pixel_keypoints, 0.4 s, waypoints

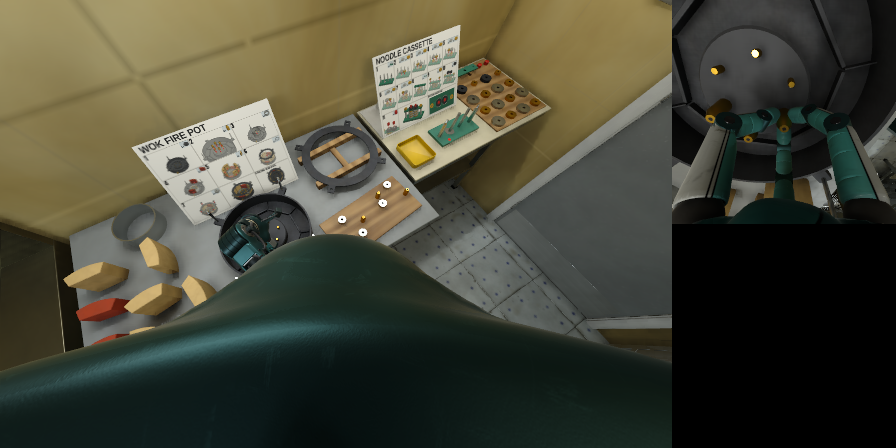R -237 70 788, 1 40 91, 20 90 -40, 11, tips 0 -14 150, 12 7 150, -11 6 150. Base. Camera 802, 0 -41 -91

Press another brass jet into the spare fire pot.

R416508498427521500428538495t500526483i469480473m529483477
